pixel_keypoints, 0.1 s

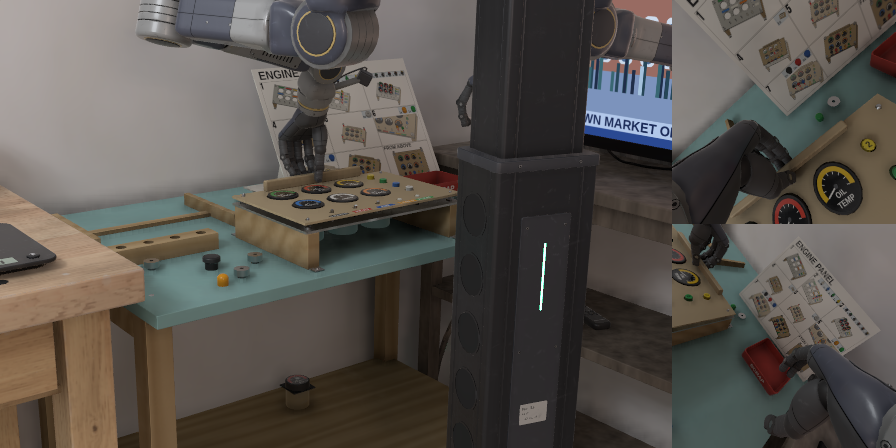R 304 -210 1938, -1 96 28, -87 -15 48, 62, tips 15 8 124, 24 85 125, 6 85 125, -10 40 66, -21 39 60. L -41 -94 1804, 13 99 11, 50 3 -86, 6, tips 15 -34 125, 19 -56 126, 4 -55 125, -12 -53 121, -28 -52 110. Base. Camera 500, 1 -96 -27

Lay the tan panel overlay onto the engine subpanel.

R649258500t500500500i500501500m500500500r500501499l500500500 L469333500480426502476427499t502462480i500521490m500504499r500502499l500500500 B500500500
